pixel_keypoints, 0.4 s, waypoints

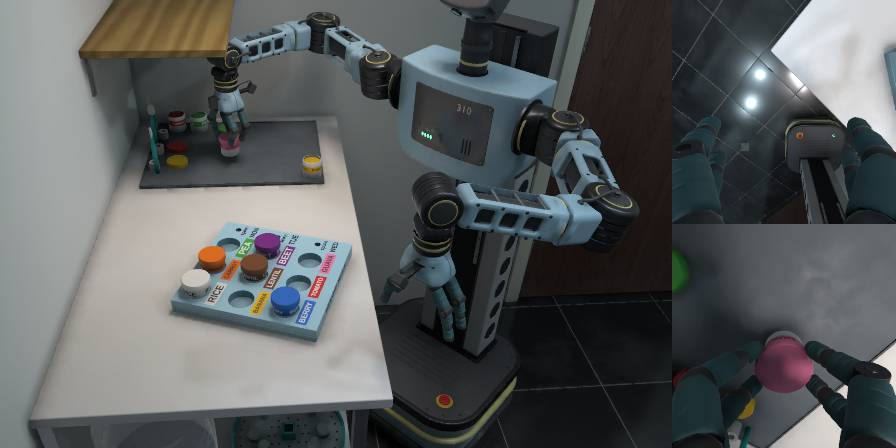R -282 -235 1650, -4 81 59, 70 44 -56, 36, tips 19 -26 130, 19 26 130, -19 29 130, -19 -29 130. L 146 144 1056, -2 81 58, -74 -40 54, 112, tips 19 66 131, 19 -66 131, -19 -66 131, -19 66 131. Base. Camera 1676, 2 -81 -58

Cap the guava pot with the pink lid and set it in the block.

R421339426417400427428409431t500511497i500481495m500479494r500521494 L592542500554598500617653500 B500500500
